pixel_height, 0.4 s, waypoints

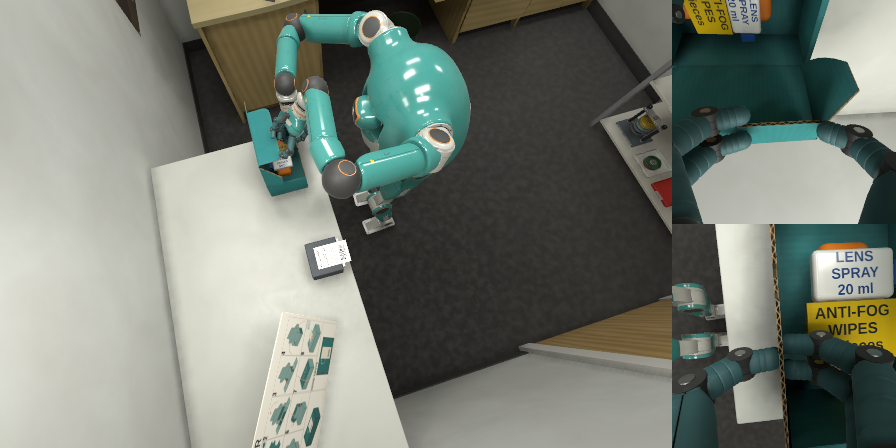R -170 1086 658, 3 93 -38, -97 -7 -25, 0, tips 0 -10 128, 12 5 129, -12 5 129. L -199 914 542, -57 77 -28, 31 -12 -94, 53, tips 0 36 134, 12 -34 134, -12 -34 133. Base. Camera 1145, -1 96 29, 100 1 0

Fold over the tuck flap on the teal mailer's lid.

R294143052500500500500t500516489i500487492m500486491 L278152186494502521501t500501500i500500500m500500501 B500500500
